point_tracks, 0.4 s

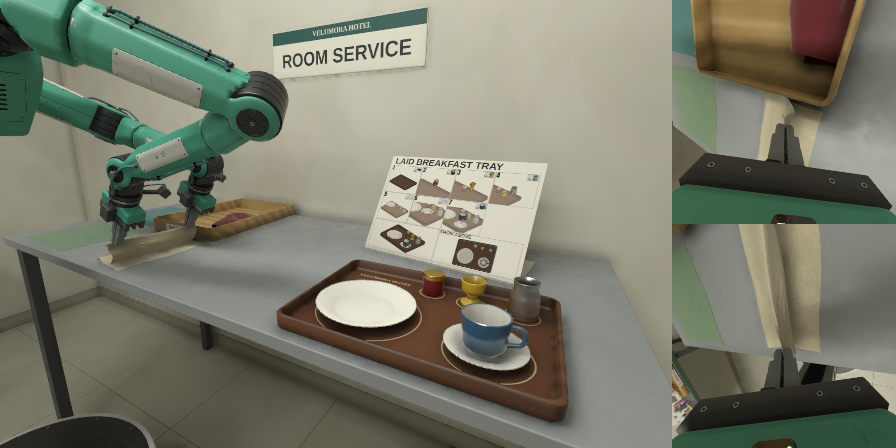R -556 39 891, -42 78 46, 75 58 -31, 2. L -446 -3 1062, -42 79 45, 76 58 -30, 2. Base. Camera 335, 0 -97 -25
0: (123.6, 200.1, 0.836)
1: (114.6, 235.9, 0.895)
2: (119.3, 241.0, 0.888)
10: (197.8, 189.2, 1.008)
11: (190.5, 224.0, 1.059)
12: (186.0, 219.9, 1.066)
base: (0.000, 0.000, 0.000)

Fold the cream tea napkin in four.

0: (127.1, 205.3, 0.831)
1: (117.1, 239.4, 0.892)
2: (121.5, 244.4, 0.886)
10: (201.5, 193.5, 1.005)
11: (192.5, 226.9, 1.059)
12: (188.4, 222.8, 1.064)
